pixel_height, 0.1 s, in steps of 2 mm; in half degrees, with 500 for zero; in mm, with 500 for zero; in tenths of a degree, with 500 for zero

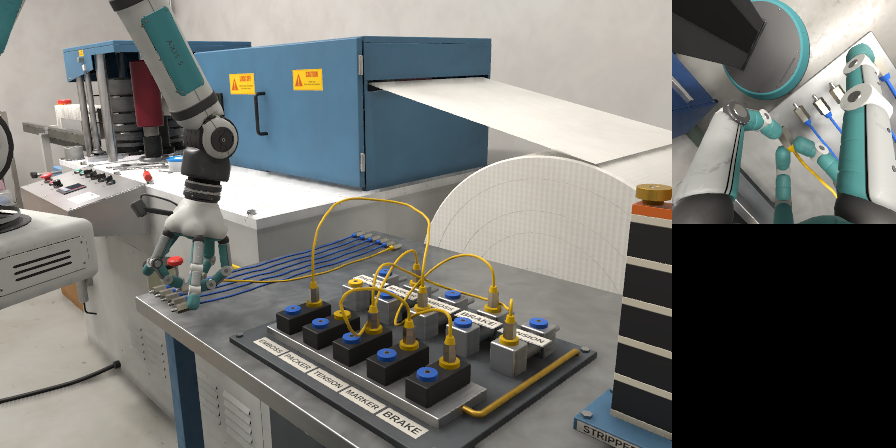R -258 338 890, -21 97 -16, 77 26 58, 20, tips 0 -17 132, 100 -33 140, 12 15 133, -12 14 132, -100 -33 140. Base. Camera 1189, -1 26 97, 100 3 0

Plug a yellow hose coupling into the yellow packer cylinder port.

R188275435502500497486t500505497i498501501m495496497r505497497l503501501 B500500500
